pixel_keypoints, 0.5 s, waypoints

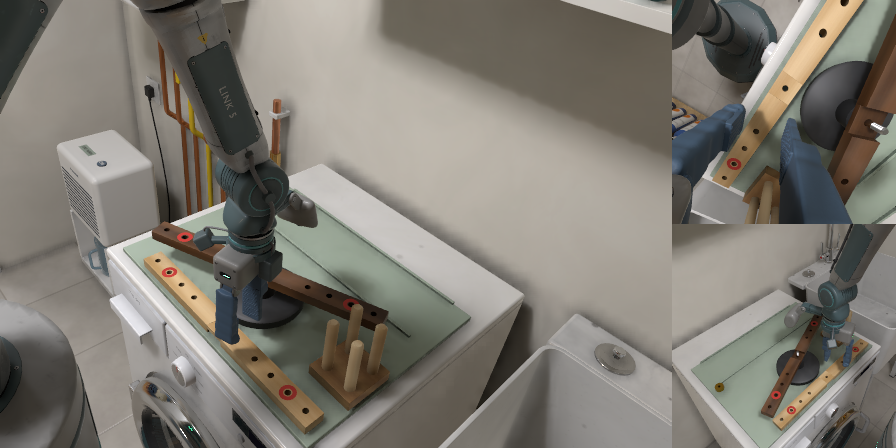R -135 139 857, -11 79 60, 47 -49 73, 48. Camera 716, 10 -79 -60

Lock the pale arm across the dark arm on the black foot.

R416569515397668519431637508
